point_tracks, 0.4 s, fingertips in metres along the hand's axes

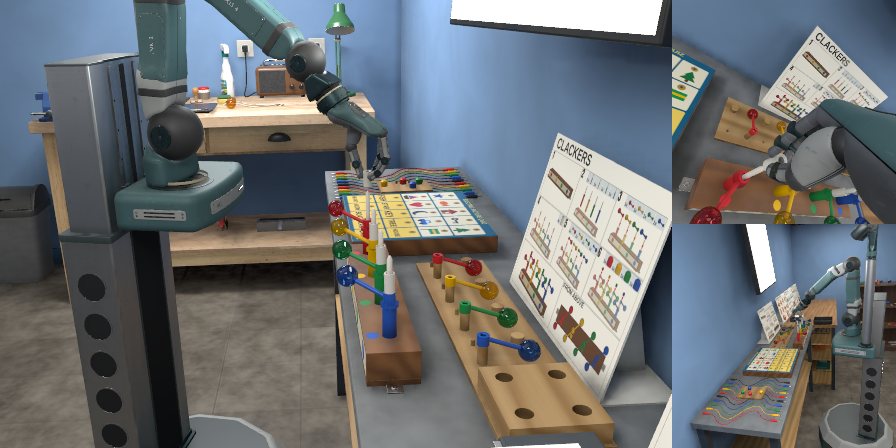R 61 -99 1290, 3 95 32, 93 9 -35, 6, tips 15 35 124, 24 54 126, 6 57 125. Base. Camera 541, -2 -95 -32
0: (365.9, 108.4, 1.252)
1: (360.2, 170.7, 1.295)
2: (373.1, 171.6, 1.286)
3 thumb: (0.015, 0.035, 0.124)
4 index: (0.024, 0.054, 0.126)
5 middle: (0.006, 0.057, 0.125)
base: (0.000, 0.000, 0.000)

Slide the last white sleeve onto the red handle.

0: (366.1, 110.7, 1.257)
1: (361.2, 173.2, 1.296)
2: (371.3, 173.8, 1.290)
3 thumb: (0.017, 0.047, 0.120)
4 index: (0.022, 0.046, 0.123)
5 middle: (0.006, 0.051, 0.122)
